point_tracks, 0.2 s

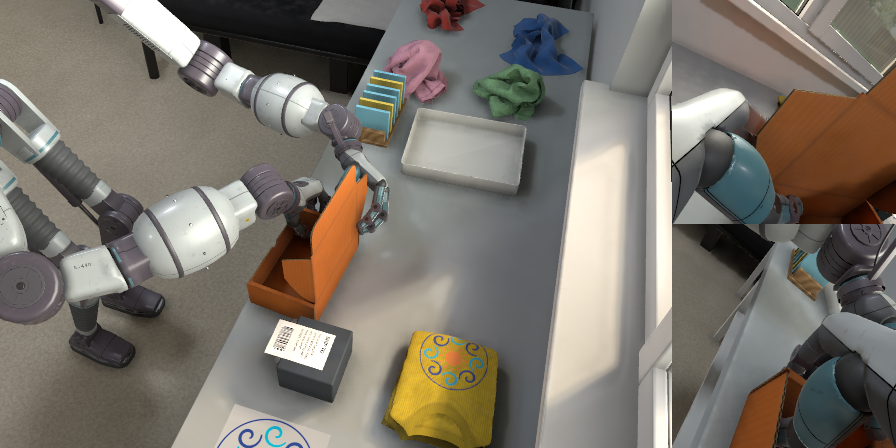R -58 1 1419, 17 67 72, 48 -70 53, 21, tips 21 35 152, 30 74 153, 6 77 153. L 34 -8 1347, -36 89 -28, -92 -29 26, 30, tips 21 -33 153, 30 -83 155, 6 -84 155. Base. Camera 1830, 0 -66 -75
0: (298.0, 185.7, 1.333)
1: (304.9, 229.6, 1.408)
2: (313.8, 217.2, 1.430)
3: (0.021, 0.035, 0.152)
4: (0.030, 0.074, 0.153)
5: (0.006, 0.077, 0.153)
10: (369.8, 171.2, 1.381)
11: (340.0, 216.0, 1.354)
12: (361.6, 222.7, 1.341)
13: (0.021, -0.033, 0.153)
14: (0.030, -0.083, 0.155)
15: (0.006, -0.084, 0.155)
base: (0.000, 0.000, 0.000)

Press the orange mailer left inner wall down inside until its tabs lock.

0: (299.5, 184.6, 1.336)
1: (306.9, 227.4, 1.413)
2: (312.4, 220.0, 1.427)
3: (0.023, 0.053, 0.148)
4: (0.029, 0.065, 0.151)
5: (0.006, 0.071, 0.152)
10: (369.8, 171.2, 1.381)
11: (340.0, 216.1, 1.353)
12: (361.6, 222.8, 1.341)
13: (0.022, -0.033, 0.153)
